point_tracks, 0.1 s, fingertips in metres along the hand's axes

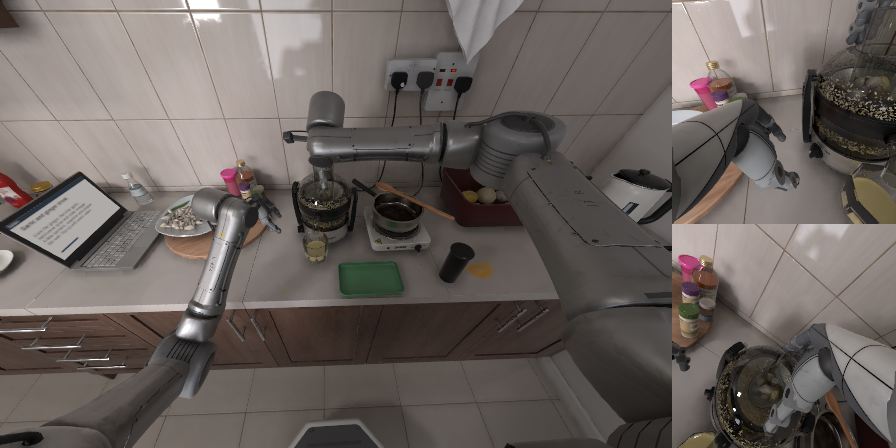R -44 -148 688, 0 73 68, -6 -68 73, 104, tips 9 -10 133, 24 113 135, 7 112 136, -12 113 131. L -190 -9 734, 49 56 67, 20 67 -71, 35, tips 13 -15 134, 16 -84 136, 6 -47 80, -11 -44 71. Base. Head -3 43. Camera 599, 0 -73 -68
0: (318.8, 135.7, 0.606)
1: (321.1, 185.9, 0.643)
2: (320.4, 164.8, 0.733)
3 thumb: (0.009, -0.010, 0.133)
4 index: (0.024, 0.113, 0.135)
5 middle: (0.007, 0.112, 0.136)
6 ring: (-0.012, 0.113, 0.131)
10: (249.8, 197.0, 0.654)
11: (277.2, 226.1, 0.714)
12: (277.0, 215.0, 0.753)
13 thumb: (0.013, -0.015, 0.134)
14 index: (0.016, -0.084, 0.136)
15 middle: (0.006, -0.047, 0.080)
16 ring: (-0.011, -0.044, 0.071)
base: (0.000, 0.000, 0.000)
head: (-0.051, 0.749)

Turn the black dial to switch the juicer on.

0: (318.8, 135.7, 0.607)
1: (321.1, 185.9, 0.643)
2: (320.4, 164.9, 0.733)
4 index: (0.025, 0.112, 0.135)
5 middle: (0.007, 0.113, 0.136)
10: (252.1, 199.1, 0.660)
11: (279.1, 226.4, 0.725)
12: (278.8, 217.7, 0.755)
13 thumb: (0.015, -0.023, 0.134)
14 index: (0.016, -0.073, 0.136)
